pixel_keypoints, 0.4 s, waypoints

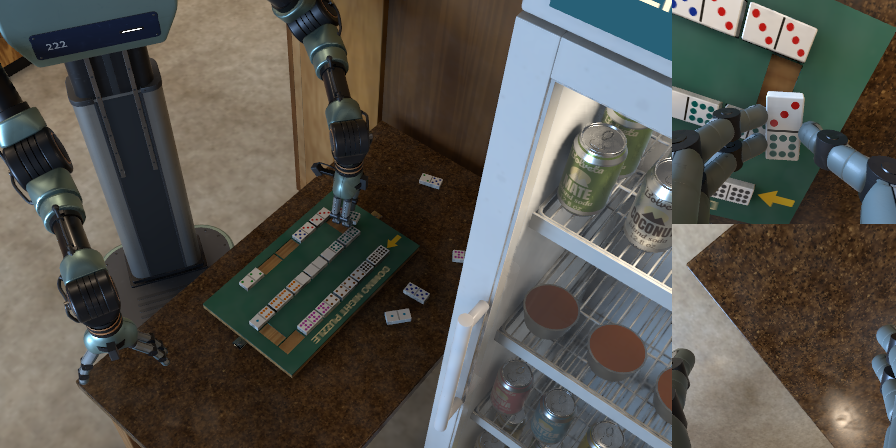R -392 263 1442, 0 63 78, 95 -25 20, 126, tips 0 -75 146, 12 74 147, -12 74 147. L 27 -26 1735, 0 62 78, 40 -72 57, 21, tips 0 19 145, 12 -19 147, -12 -19 147. Base. Camera 1398, 0 -63 -78

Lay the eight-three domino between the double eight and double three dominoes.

R274660500i500500500m500500500 L506429496510477493502487500t500490497i500508498m500507497 B500500500
